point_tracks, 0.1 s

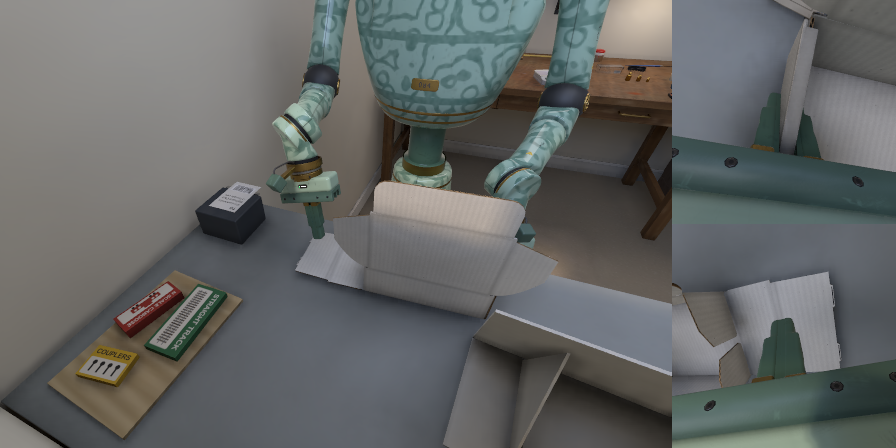R -36 17 708, 17 92 37, -92 1 39, 0. L 291 129 665, -15 97 18, -95 -19 25, 9. Base. Camera 559, -4 -77 -64
0: (305.8, 174.9, 0.664)
1: (321.8, 231.0, 0.704)
2: (313.0, 231.1, 0.712)
10: (499.6, 229.5, 0.644)
11: (477.2, 287.6, 0.668)
12: (492.9, 291.2, 0.661)
base: (0.000, 0.000, 0.000)

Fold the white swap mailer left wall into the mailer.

0: (281.7, 179.6, 0.686)
1: (302.1, 233.3, 0.722)
2: (294.0, 233.8, 0.731)
10: (502.9, 232.1, 0.649)
11: (480.3, 290.1, 0.669)
12: (491.1, 292.9, 0.664)
